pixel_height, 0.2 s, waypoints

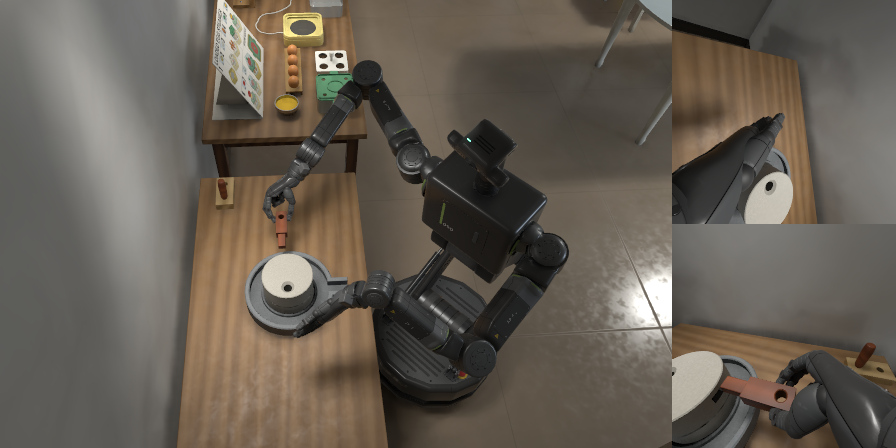R -137 1399 1023, 7 80 -59, -100 5 -5, 28, tips 15 23 124, 24 66 125, 6 67 125, -11 43 56, -22 42 51. L -59 1277 682, -80 21 56, 24 -75 62, 29, tips 55 -104 74, 27 -143 97, 4 -153 102, -18 -145 98, -40 -122 86. Base. Camera 1549, 2 81 58, 100 -2 0

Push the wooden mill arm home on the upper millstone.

R284222120500500500486t503529490i498485495m500486495r500500500l500500500 L300296272499501499499t500501500i500500500m500500500r500500500l500499500 B500500500
